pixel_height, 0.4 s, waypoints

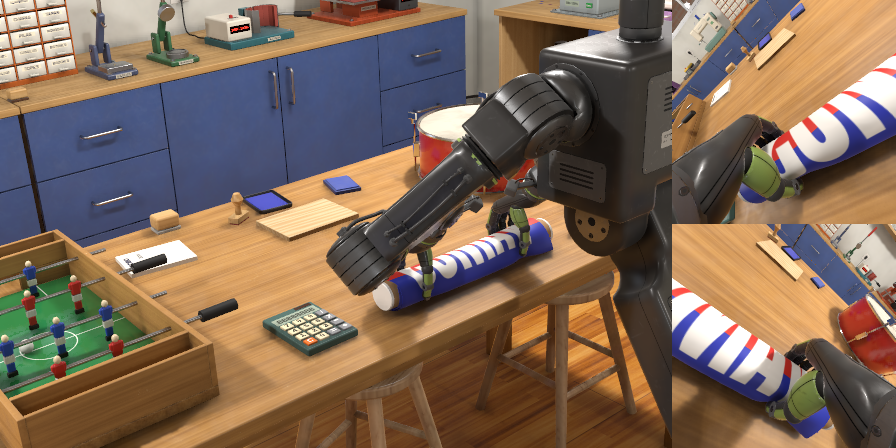R 308 818 1789, 1 100 -2, -61 2 79, 55, tips 16 11 125, 22 81 125, 4 81 125, -13 82 122, -27 80 109. L 92 820 1626, 0 100 -2, 62 -2 -79, 52, tips 17 -8 124, 21 -75 125, 4 -75 125, -13 -77 122, -27 -78 109. Base. Camera 851, -2 39 92, 100 6 0

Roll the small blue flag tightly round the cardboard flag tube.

R511246031514501511485t500513499i500494500m500498500r500498499l500499500 L413288029514499510484t498486499i500506499m500504499r500502499l500503500 B500500500
